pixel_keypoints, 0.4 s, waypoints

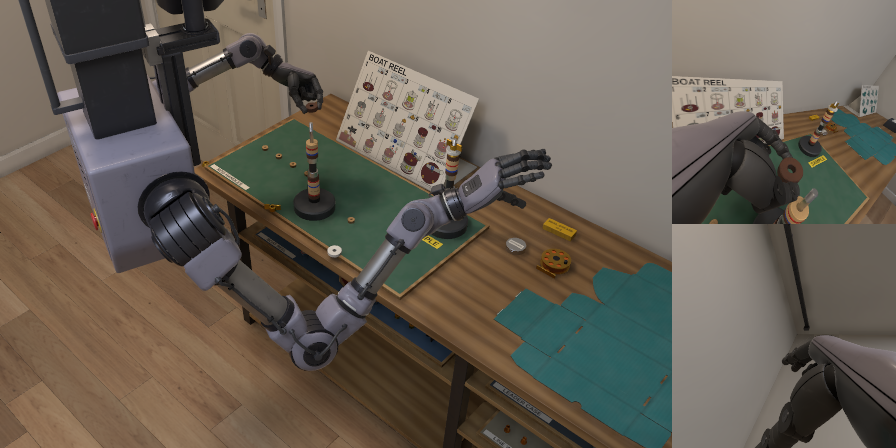R 374 -84 1419, 98 8 17, 17 -74 -65, 96, tips 15 -12 123, 26 105 124, 5 106 125, -16 106 122, -40 102 103. L -65 -310 1959, 33 94 -9, -86 26 -44, 14, tips 14 -26 124, 22 -64 126, 5 -45 63, -12 -42 56, -28 -40 51. Base. Camera 1369, -1 -75 -66

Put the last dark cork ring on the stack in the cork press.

Ri500500500r500500500 L460277488471341489477340486t504484496i499515495m500500501r500499500l500499500 B500500500
